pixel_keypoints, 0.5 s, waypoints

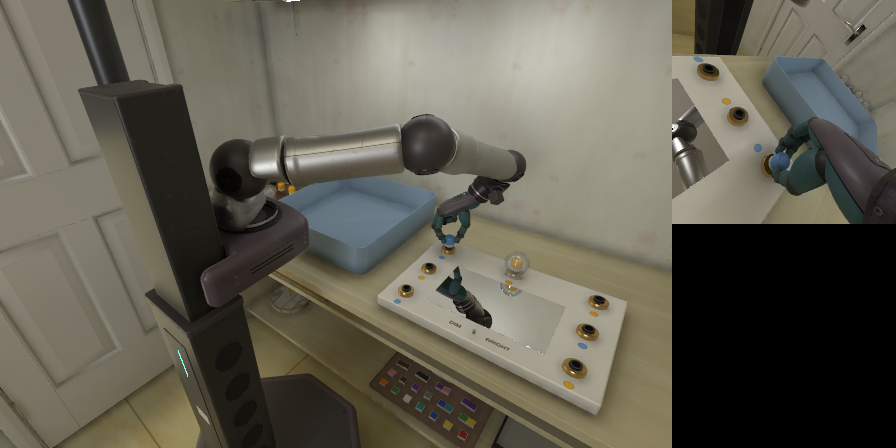R 310 38 977, 6 87 49, -95 -10 28, 17, tips 14 29 124, 24 61 125, 5 62 124, -10 43 56, -22 42 51. Base. Camera 606, -5 -87 -49

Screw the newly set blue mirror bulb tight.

R617460500616520501608518499t505526490i498490497m500490495r500499500l500500500 B500500500
